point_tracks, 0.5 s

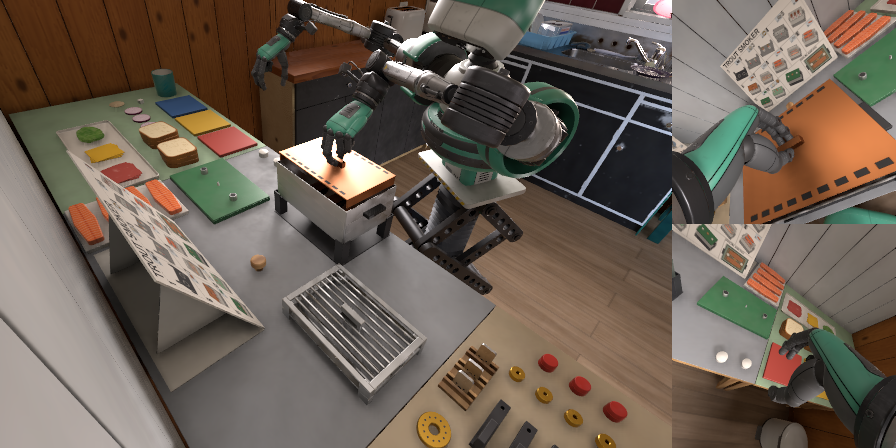R -199 -443 1117, -7 75 65, -83 32 -45, 54, tips 15 12 124, 24 81 126, 6 81 125, -10 40 66, -22 40 59. L 0 -158 847, -9 78 62, 73 -37 57, 7, tips 15 -35 124, 24 -57 125, 6 -57 125, -10 -43 56, -22 -42 50. Base. Camera 638, 7 -76 -65
0: (270.0, 40.9, 1.038)
1: (282.4, 80.8, 1.133)
2: (261.1, 84.1, 1.100)
3: (0.015, 0.012, 0.124)
4: (0.024, 0.081, 0.126)
5: (0.006, 0.081, 0.125)
6: (-0.010, 0.040, 0.066)
7: (-0.022, 0.040, 0.059)
10: (340.1, 107.9, 0.772)
11: (339.2, 155.5, 0.855)
12: (330.8, 158.6, 0.839)
13: (0.015, -0.035, 0.124)
14: (0.024, -0.057, 0.125)
15: (0.006, -0.057, 0.125)
16: (-0.010, -0.043, 0.056)
17: (-0.022, -0.042, 0.050)
base: (0.000, 0.000, 0.000)

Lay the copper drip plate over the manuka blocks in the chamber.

0: (270.0, 41.0, 1.039)
1: (282.5, 80.9, 1.134)
2: (261.1, 84.1, 1.100)
3: (0.015, 0.013, 0.124)
7: (-0.021, 0.040, 0.059)
10: (339.6, 115.0, 0.784)
11: (337.7, 161.7, 0.864)
12: (331.7, 164.0, 0.853)
13: (0.016, -0.048, 0.119)
14: (0.022, -0.049, 0.123)
15: (0.005, -0.051, 0.122)
17: (-0.021, -0.042, 0.050)
